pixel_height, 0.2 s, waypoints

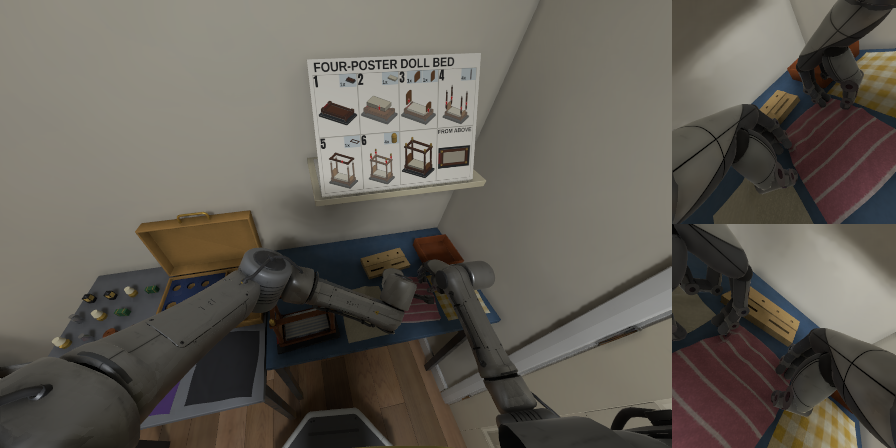R 332 754 434, -1 100 -4, -29 3 96, 26, tips 15 30 134, 25 71 136, 7 72 136, -11 43 71. L 203 740 392, 6 100 -2, -13 -2 -99, 32, tips 15 -26 134, 26 -75 135, 7 -75 135, -11 -43 72. Base. Head -4 45. Camera 784, 0 71 70, 100 0 0

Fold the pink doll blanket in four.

R429287033499499499505t499496501i500503500m500503500r500500500 L395293035500500500501t500500500i500500500m500500500r500500500 B500500500
